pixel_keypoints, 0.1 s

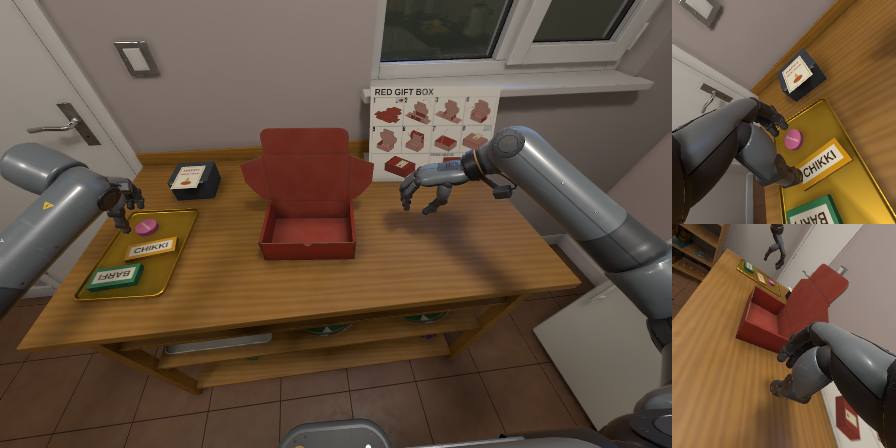R 199 -43 613, -17 64 75, -93 -35 9, 30, tips 17 24 124, 26 70 125, 6 70 124, -15 71 121. L -492 -21 602, -13 71 69, 26 70 -66, 65, tips 16 -6 124, 27 -87 124, 6 -87 125, -16 -88 121. Base. Head -4 47. Camera 1404, 0 -68 -73

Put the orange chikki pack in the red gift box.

R603413500t500500500i500500500m500500500r500500500 L267428501286512489298474501t500500500i500500500m500500500r500500500 B500500500
